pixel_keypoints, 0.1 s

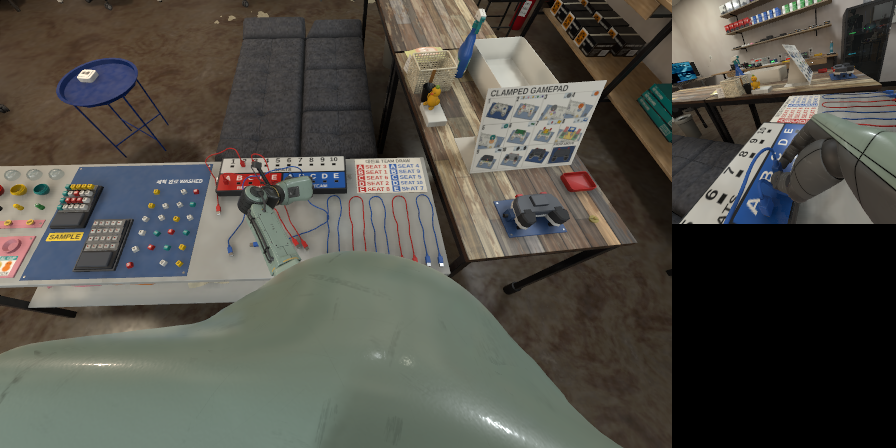R -128 -160 991, -5 -29 95, 100 -6 3, 0, tips 22 44 148, 22 72 150, 8 54 75, -13 52 67. Base. Camera 861, 0 -47 -88

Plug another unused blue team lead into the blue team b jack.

R462439501460435502468433502t499513496i502486496m500500500r500500500 B500500500
